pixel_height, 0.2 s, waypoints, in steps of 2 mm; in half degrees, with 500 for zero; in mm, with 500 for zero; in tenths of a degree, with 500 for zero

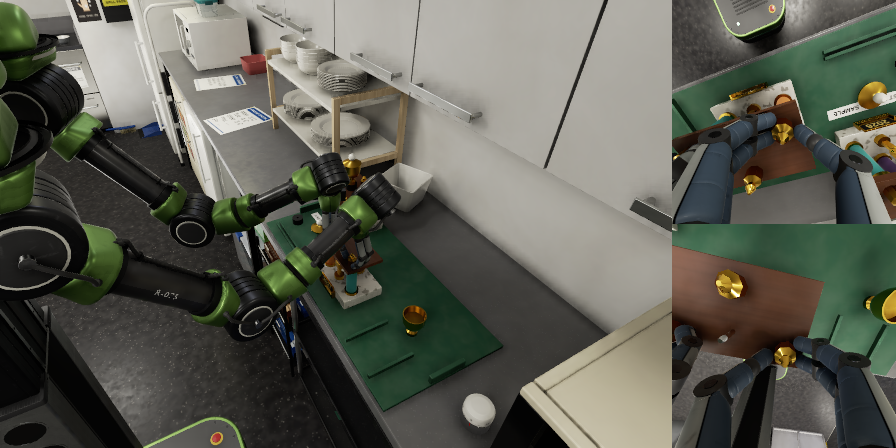R 36 696 743, 0 100 0, 70 0 -71, 22, tips 0 -21 145, 12 19 147, -12 19 147. L -21 697 853, 0 100 0, -6 0 100, 19, tips 0 19 145, 12 -17 146, -12 -17 146. Base. Camera 1856, 0 62 78, 100 1 0

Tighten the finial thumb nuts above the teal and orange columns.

R350257580500502500490t500504501i500495500m500494500 L329229580501502499501t500503500i500504500m500499501 B500500500
